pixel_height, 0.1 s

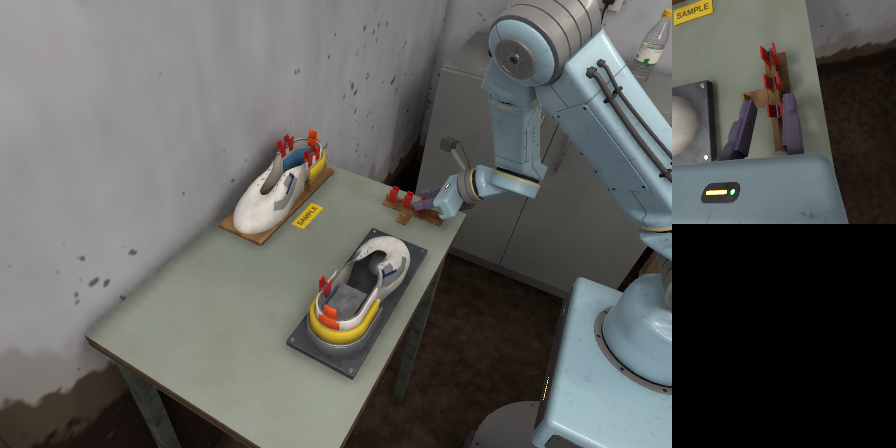R 217 594 756, -70 59 39, 49 0 87, 32. Camera 638, 3 67 74, 100 -5 0

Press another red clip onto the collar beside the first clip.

R424197041500500500500
